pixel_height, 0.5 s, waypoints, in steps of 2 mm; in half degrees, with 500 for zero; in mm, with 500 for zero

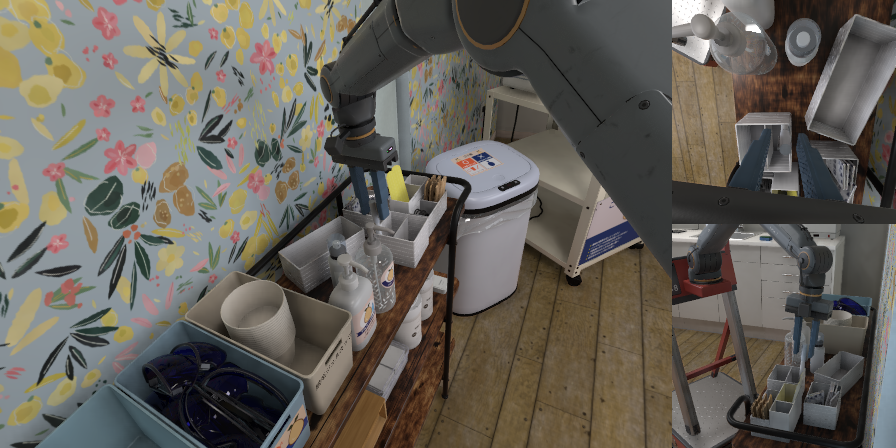R 21 436 660, 9 100 1, -76 6 65, 36. Camera 1297, -8 57 82, 99 14 0

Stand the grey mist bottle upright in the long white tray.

R367195453499487501505
